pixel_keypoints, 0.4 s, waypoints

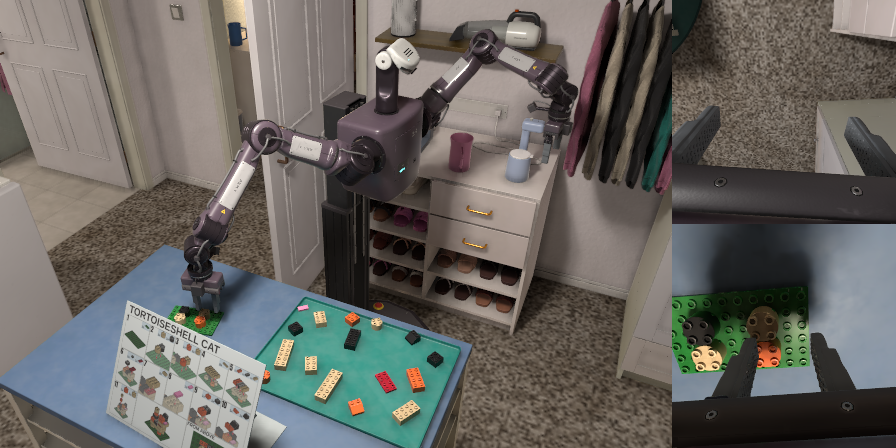R -376 242 1662, 2 83 56, 98 10 -18, 46. L 715 -238 1888, 3 82 57, 57 -48 67, 110. Base. Camera 2036, -3 -82 -57

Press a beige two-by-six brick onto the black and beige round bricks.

R408598449401644451424650451 L719342500 B500500500
